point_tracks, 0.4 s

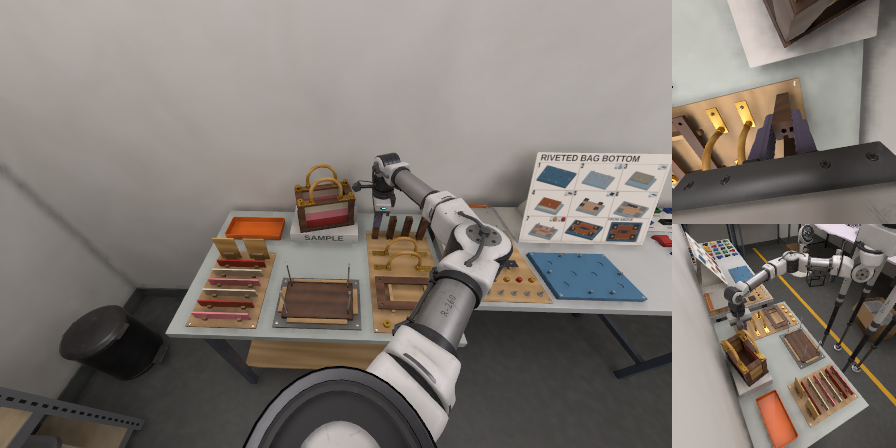R 147 -12 839, 0 71 70, 3 -70 71, 22. Base. Camera 665, 0 -72 -70
0: (381.0, 193.0, 0.754)
1: (376.7, 223.9, 0.824)
2: (375.7, 215.8, 0.853)
base: (0.000, 0.000, 0.000)

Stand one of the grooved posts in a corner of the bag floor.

0: (383.1, 180.4, 0.720)
1: (378.2, 211.6, 0.798)
2: (377.6, 207.7, 0.812)
